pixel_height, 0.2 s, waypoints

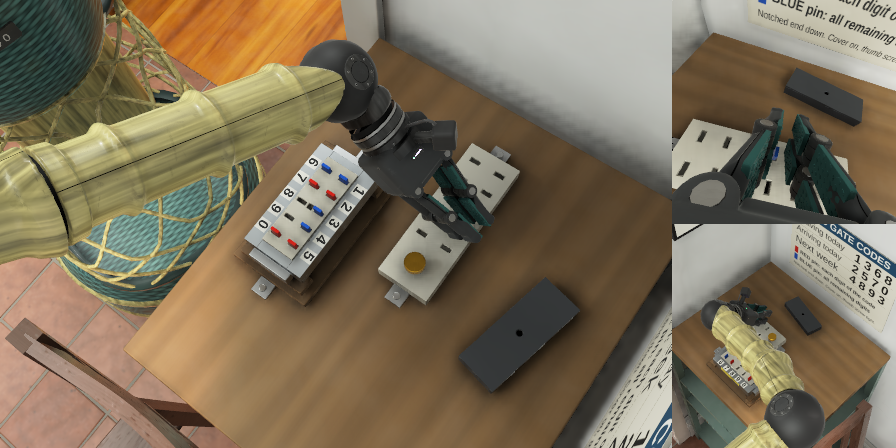R 64 795 304, 59 67 -45, -61 0 -79, 14. Camera 858, -11 93 36, 99 11 0

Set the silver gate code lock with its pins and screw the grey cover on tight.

R464220059500499499500
